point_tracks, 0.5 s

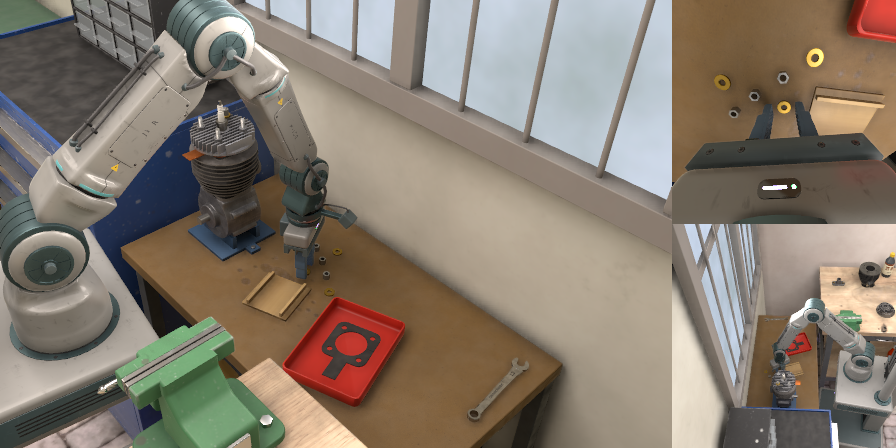R -61 83 1398, -2 78 62, -28 59 -75, 32. Base. Camera 943, 2 -79 -61
0: (303.6, 217.0, 1.323)
1: (308.0, 256.6, 1.417)
2: (299.8, 273.3, 1.378)
base: (0.000, 0.000, 0.000)

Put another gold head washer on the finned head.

0: (303.6, 219.8, 1.327)
1: (306.8, 261.3, 1.416)
2: (300.9, 273.5, 1.387)
